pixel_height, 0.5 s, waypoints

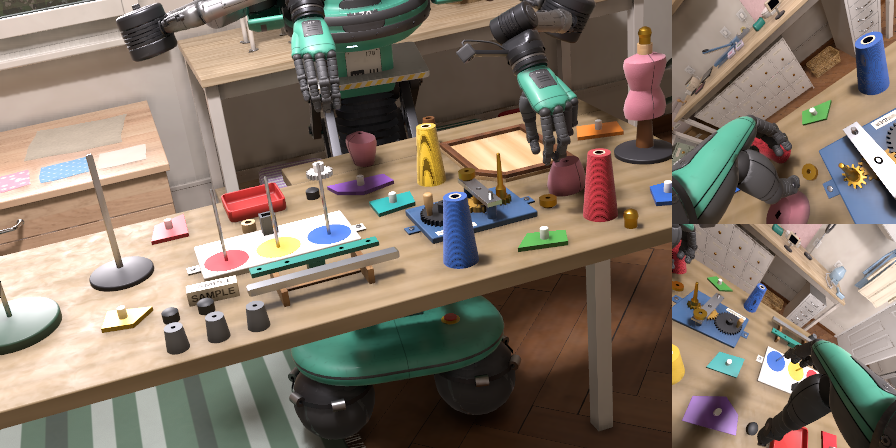R -78 466 1550, 0 100 -1, 11 -1 -99, 96, tips 15 -12 123, 21 106 124, 4 106 125, -13 107 122, -28 104 102. L 267 569 1404, 0 100 -1, -32 1 95, 35, tips 15 -21 125, 24 -72 126, 6 -72 126, -10 -41 66, -21 -40 59. Camera 671, -6 42 91, 99 14 0

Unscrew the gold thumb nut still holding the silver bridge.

R329094205500500500500 L523135128501566500501t500501500i500500500m500500500r500500499l500501501
